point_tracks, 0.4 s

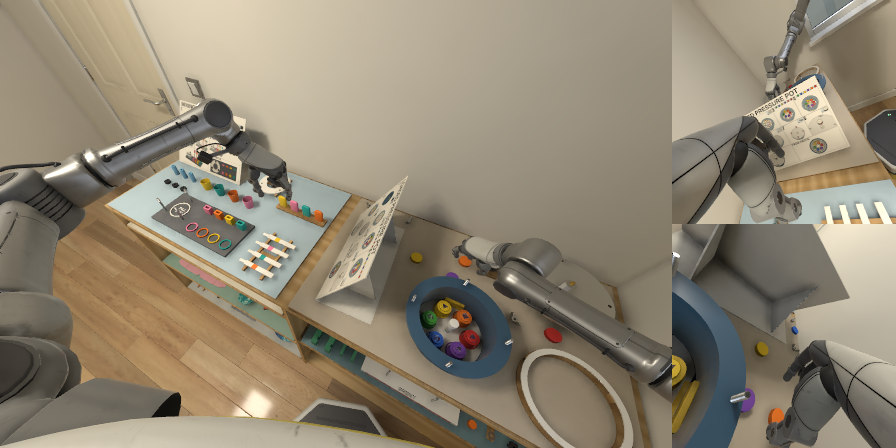R 413 124 781, 23 50 83, -59 -61 53, 42, tips 12 11 134, 16 91 136, 7 47 80, -11 44 71. L -173 -80 697, 0 65 76, -99 -10 9, 42, tips 12 -11 134, 16 -91 135, 6 -47 80, -11 -43 71. Base. Camera 1629, 0 -65 -76
0: (476.0, 246.5, 0.681)
1: (475.3, 269.5, 0.765)
2: (458.3, 256.0, 0.798)
3: (0.012, 0.011, 0.134)
4: (0.016, 0.091, 0.136)
5: (0.007, 0.047, 0.080)
6: (-0.011, 0.044, 0.071)
10: (263.9, 157.8, 0.606)
11: (262.5, 193.3, 0.699)
12: (283.9, 195.2, 0.694)
13: (0.012, -0.011, 0.134)
14: (0.016, -0.091, 0.135)
15: (0.006, -0.047, 0.080)
16: (-0.011, -0.043, 0.071)
base: (0.000, 0.000, 0.000)

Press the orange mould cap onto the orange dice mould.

0: (472.7, 240.7, 0.740)
1: (473.0, 266.0, 0.815)
2: (461.2, 251.2, 0.853)
10: (263.8, 157.8, 0.606)
11: (262.5, 193.3, 0.699)
12: (283.8, 195.2, 0.694)
13: (0.012, -0.012, 0.134)
